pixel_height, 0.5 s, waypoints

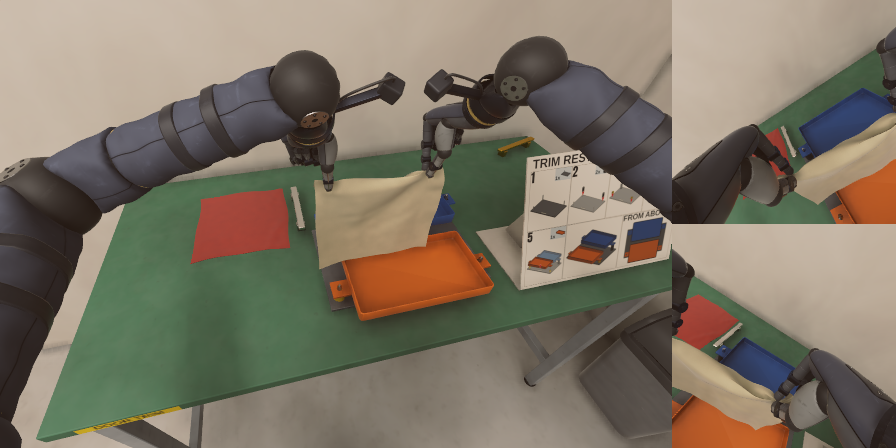R 165 321 475, -12 99 -3, -22 0 97, 0, tips 15 29 124, 18 43 123, 6 45 63, -10 43 56, -22 42 51. L -17 321 435, 12 99 2, 22 -1 -98, 0, tips 15 -31 124, 18 -44 123, 6 -45 62, -10 -43 56, -22 -42 51. Base. Head 3 45. Camera 614, 0 71 71, 100 0 0

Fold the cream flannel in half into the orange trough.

R471161293500500500499t502517495i503488494m500500501r500500500l500500500 L374175294501499500500t502482495i503515493m500500500r500500500l500500500 B499500500
